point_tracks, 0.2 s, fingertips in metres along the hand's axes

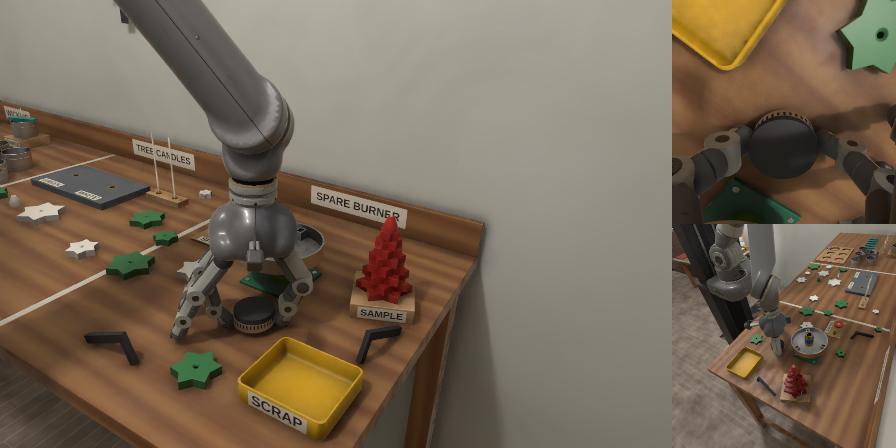R -116 126 685, -7 90 43, -99 -1 -14, 54, tips 0 -39 176, 30 98 175, 0 38 178, -30 98 175. Camera 1239, 5 -90 -43
0: (252.6, 236.6, 0.634)
1: (279.1, 311.3, 0.690)
2: (226.7, 312.1, 0.680)
3 thumb: (0.000, -0.039, 0.176)
4 index: (0.030, 0.098, 0.175)
5 middle: (0.000, 0.038, 0.178)
6 ring: (-0.030, 0.098, 0.175)

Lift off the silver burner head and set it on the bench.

0: (253.2, 237.2, 0.634)
1: (280.8, 312.0, 0.691)
2: (224.8, 312.5, 0.680)
3 thumb: (0.000, -0.043, 0.176)
5 middle: (0.000, 0.040, 0.178)
